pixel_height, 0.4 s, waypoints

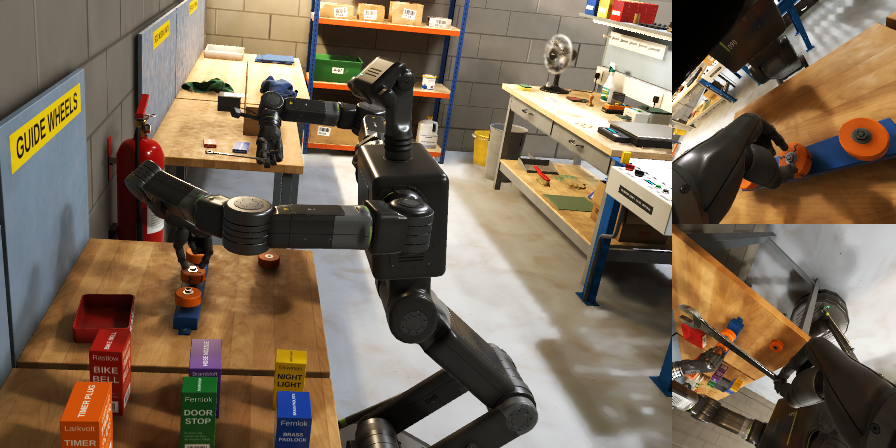R -144 558 1871, 10 0 -99, 0 100 0, 0, tips 15 39 123, 17 50 125, 6 45 63, -10 43 56, -22 42 51. L -258 702 1472, 0 100 0, -95 0 -31, 11, tips 15 -28 125, 15 -65 125, 7 -44 75, -10 -40 66, -22 -39 59. Base. Camera 782, 4 36 93, 100 -10 0

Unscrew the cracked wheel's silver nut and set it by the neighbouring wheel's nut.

R263159225500500500500t502530485i506470483m500500500r500499500l500500500 L192264079501501500491t500492500i500505500m500500500r500500500l501500499
